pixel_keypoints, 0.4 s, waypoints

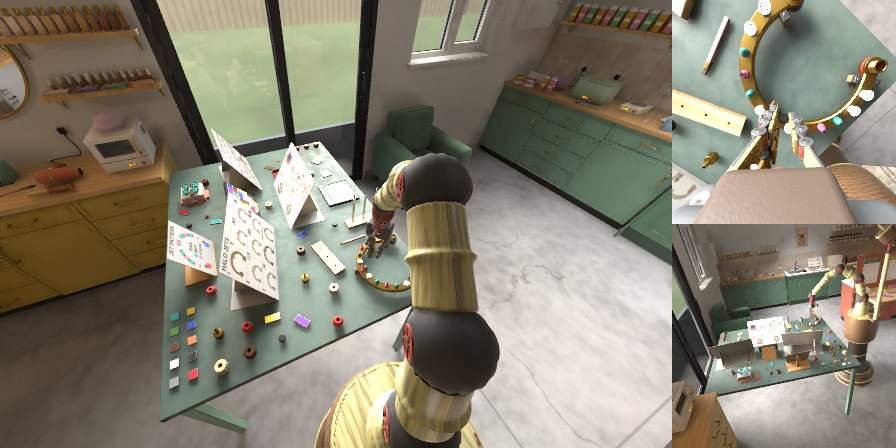R 160 119 1011, -1 69 72, 88 34 -32, 15. Base. Camera 950, 0 -70 -72

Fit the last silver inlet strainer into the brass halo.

R582519486573545487578549488 B500500500
